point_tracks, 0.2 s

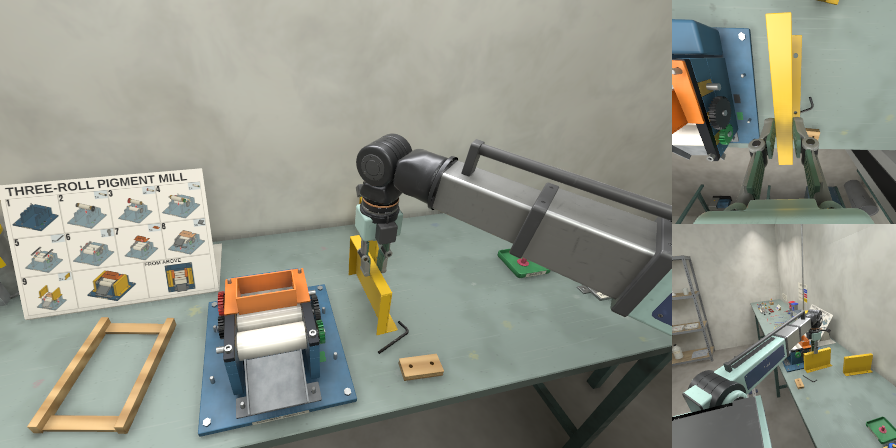R 75 82 698, -2 81 59, 96 -15 24, 22. Base. Camera 648, 1 -81 -58
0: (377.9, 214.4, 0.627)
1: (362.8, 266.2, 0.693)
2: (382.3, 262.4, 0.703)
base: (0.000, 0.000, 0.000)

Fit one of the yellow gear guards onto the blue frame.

0: (347.3, 225.2, 0.590)
1: (335.5, 278.4, 0.657)
2: (354.0, 275.4, 0.664)
